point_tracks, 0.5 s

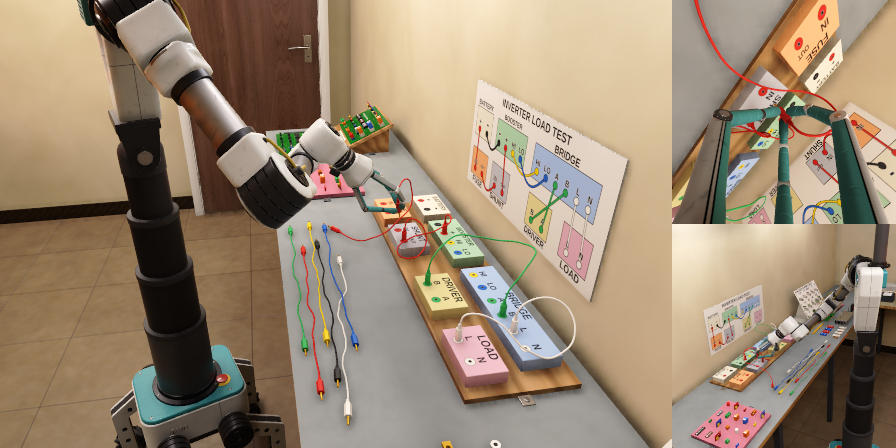R 161 -46 1333, 67 51 55, 65 -75 -10, 10, tips 0 -13 198, 9 5 198, -10 5 198. Base. Camera 703, -2 -88 -47
0: (367.7, 179.8, 1.267)
1: (392.9, 209.5, 1.334)
2: (400.5, 200.9, 1.331)
3: (0.000, -0.013, 0.198)
4: (0.009, 0.005, 0.198)
5: (-0.010, 0.005, 0.198)
base: (0.000, 0.000, 0.000)

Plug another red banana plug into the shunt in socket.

0: (367.6, 189.6, 1.283)
1: (393.8, 216.8, 1.350)
2: (398.9, 211.1, 1.348)
3: (0.000, -0.011, 0.198)
4: (-0.006, 0.002, 0.193)
5: (0.005, 0.003, 0.193)
